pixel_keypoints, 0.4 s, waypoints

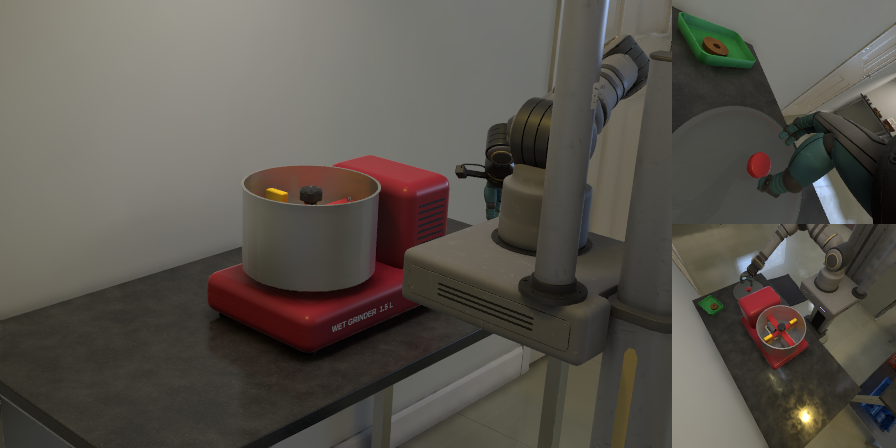R 319 -8 2029, -3 94 33, 21 -32 93, 57, tips 12 5 104, 20 74 106, 5 74 106. Base. Camera 731, 4 -94 -33

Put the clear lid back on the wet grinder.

R657435507651526509653511504t500505500i500495500m500496499 B500500500
